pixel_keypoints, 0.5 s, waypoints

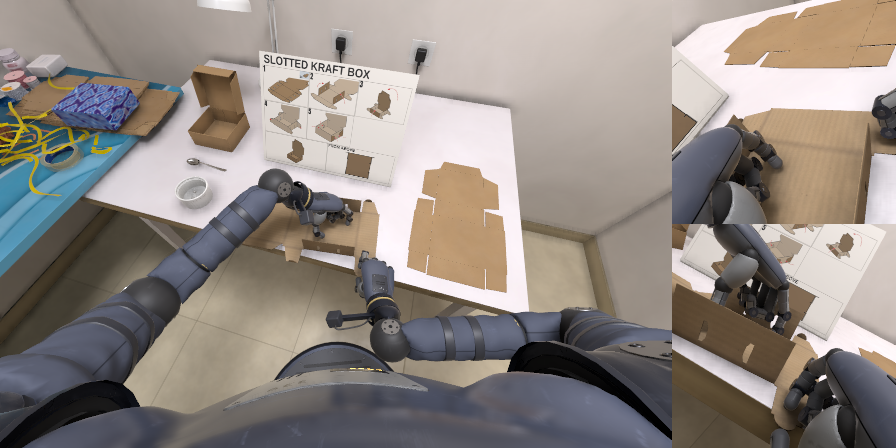R 59 124 674, -20 12 97, 14 -98 15, 10, tips 18 29 106, 18 64 107, 7 44 74, -10 40 66, -22 39 59. L -5 15 717, 13 68 72, -86 44 -26, 41, tips 14 -10 119, 15 -90 122, 7 -43 74, -10 -41 66, -21 -39 60. Base. Head -5 58. Camera 1345, 0 -53 -85

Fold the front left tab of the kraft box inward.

R540550519521579494523558510t499500500i499502502m500500500r500500500l500500500 L491461515489516513505504511t497500500i500501501m500500500r500500500l500500500 B500500500 E500500
